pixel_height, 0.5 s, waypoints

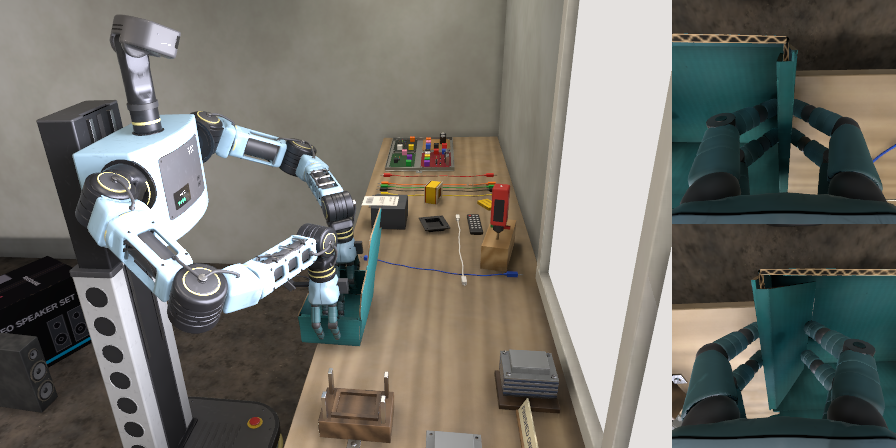R -57 737 1047, 7 100 2, 18 -4 98, 40, tips 18 -27 131, 19 29 131, -19 27 131, -19 -27 131. L -14 747 1239, 7 100 -1, 19 0 98, 3, tips 19 10 126, 19 -9 126, -19 -9 126, -19 10 127. Base. Camera 776, -3 42 91, 100 6 0

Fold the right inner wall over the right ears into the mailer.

R331327036497500501492t500505500i500495498m500495499r500506499 L347285025500500500497t500485492i500520489m500525484r500471480 B500500500
